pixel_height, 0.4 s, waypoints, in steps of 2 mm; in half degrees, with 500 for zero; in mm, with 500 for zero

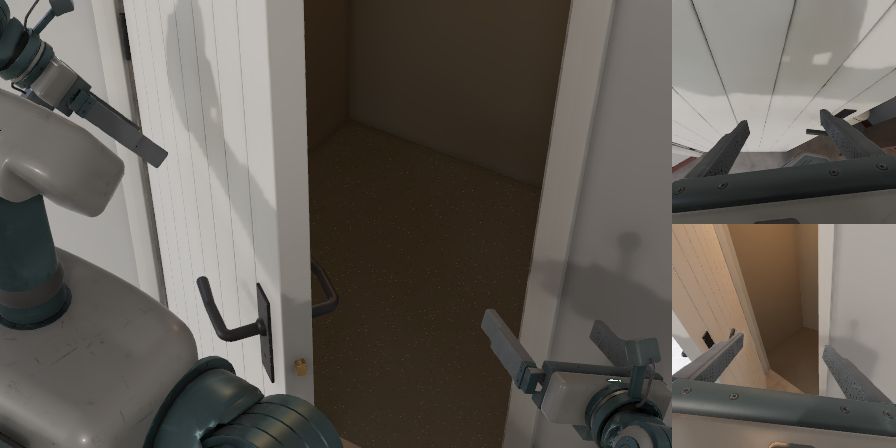R 236 892 850, -23 28 93, 95 29 15, 128. L -258 839 1137, 66 74 8, 44 -30 -85, 114. Camera 2026, 0 65 76, 100 0 0

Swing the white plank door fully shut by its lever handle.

R545328567 L140179572463490496480
